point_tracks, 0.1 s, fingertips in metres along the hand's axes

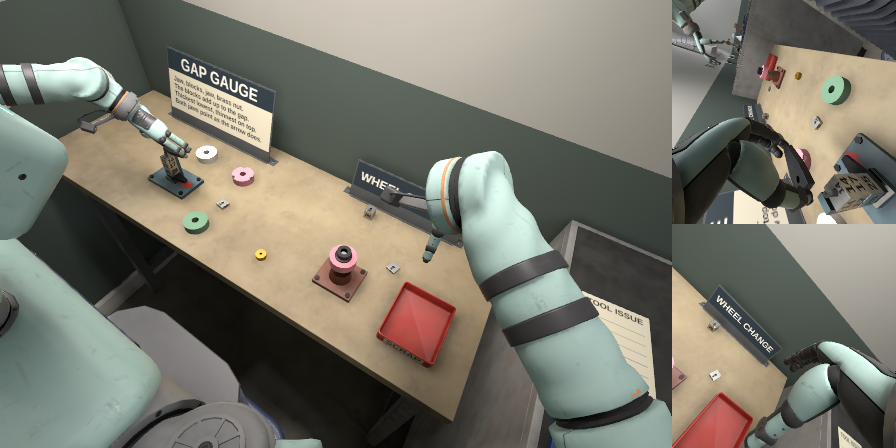R 161 16 531, -8 63 78, 56 -62 55, 81, tips 13 -10 103, 18 89 104, 3 90 105. L -387 -181 828, 16 31 94, -88 -39 28, 51, tips 13 -7 104, 18 -73 105, 4 -70 105. Base. Camera 1507, 8 -63 -78
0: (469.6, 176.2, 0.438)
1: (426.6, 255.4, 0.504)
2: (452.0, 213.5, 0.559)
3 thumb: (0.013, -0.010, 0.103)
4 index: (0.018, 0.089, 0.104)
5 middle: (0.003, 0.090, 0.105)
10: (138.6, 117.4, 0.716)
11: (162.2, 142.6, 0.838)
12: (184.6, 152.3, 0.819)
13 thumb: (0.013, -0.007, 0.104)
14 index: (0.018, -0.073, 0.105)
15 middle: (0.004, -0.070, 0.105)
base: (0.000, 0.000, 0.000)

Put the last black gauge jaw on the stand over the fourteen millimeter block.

0: (469.1, 177.3, 0.439)
1: (426.2, 256.2, 0.504)
2: (451.6, 214.4, 0.560)
10: (131.6, 116.3, 0.720)
11: (157.8, 142.3, 0.840)
12: (175.5, 149.6, 0.825)
13 thumb: (0.014, -0.020, 0.104)
14 index: (0.017, -0.061, 0.104)
15 middle: (0.004, -0.068, 0.105)
